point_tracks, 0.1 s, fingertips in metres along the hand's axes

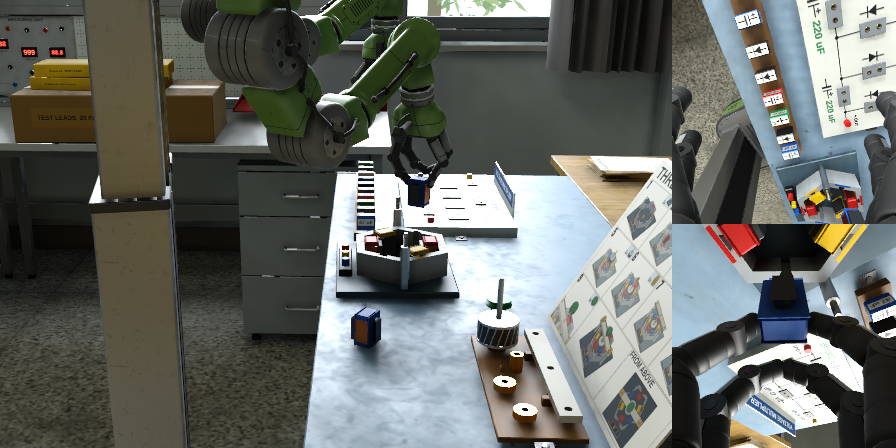R 161 -91 1496, 12 83 54, -87 -17 46, 27, tips 19 -21 146, 18 22 146, -18 4 141, -18 -6 141. L 104 -265 1770, 0 94 33, 95 11 -30, 126, tips 18 74 147, 18 -74 147, -18 -74 147, -18 74 147. Base. Camera 574, 0 -94 -33
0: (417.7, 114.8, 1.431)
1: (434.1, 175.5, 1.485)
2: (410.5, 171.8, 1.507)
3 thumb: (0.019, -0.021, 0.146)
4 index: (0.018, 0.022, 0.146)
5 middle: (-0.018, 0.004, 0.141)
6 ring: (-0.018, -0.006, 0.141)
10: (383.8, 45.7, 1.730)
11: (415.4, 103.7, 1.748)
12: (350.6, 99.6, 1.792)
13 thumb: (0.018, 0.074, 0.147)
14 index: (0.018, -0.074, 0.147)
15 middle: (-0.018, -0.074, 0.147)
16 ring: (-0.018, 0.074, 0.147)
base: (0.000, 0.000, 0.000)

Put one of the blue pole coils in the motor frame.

0: (418.0, 114.4, 1.432)
1: (430.5, 174.5, 1.490)
2: (414.3, 172.1, 1.505)
3 thumb: (0.019, 0.007, 0.132)
4 index: (0.018, -0.018, 0.125)
5 middle: (-0.018, -0.019, 0.127)
6 ring: (-0.018, 0.017, 0.127)
10: (384.0, 46.2, 1.732)
11: (415.6, 104.1, 1.750)
12: (350.8, 100.0, 1.793)
base: (-0.033, -0.040, 0.003)
